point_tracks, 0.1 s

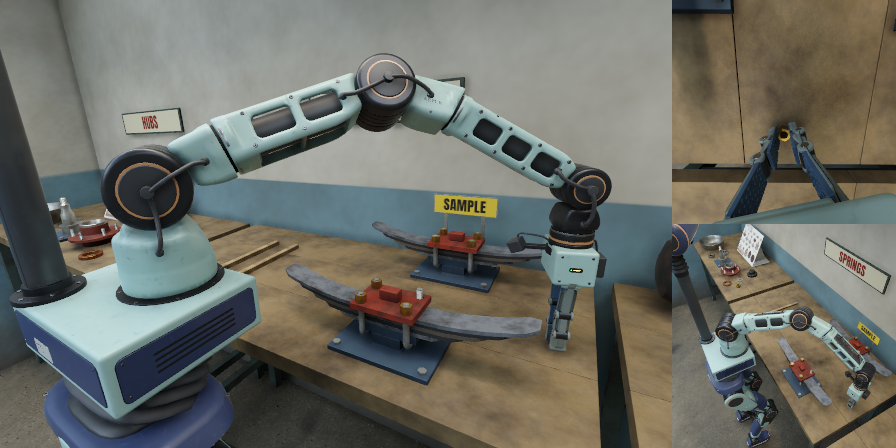R 406 206 654, 5 96 29, 31 -29 90, 18. Base. Camera 431, -6 -96 -29
0: (564.2, 275.1, 0.620)
1: (558.0, 340.7, 0.637)
2: (552.8, 328.7, 0.672)
base: (0.000, 0.000, 0.000)

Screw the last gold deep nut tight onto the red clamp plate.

0: (564.5, 273.0, 0.618)
1: (557.0, 335.8, 0.644)
2: (554.3, 329.5, 0.663)
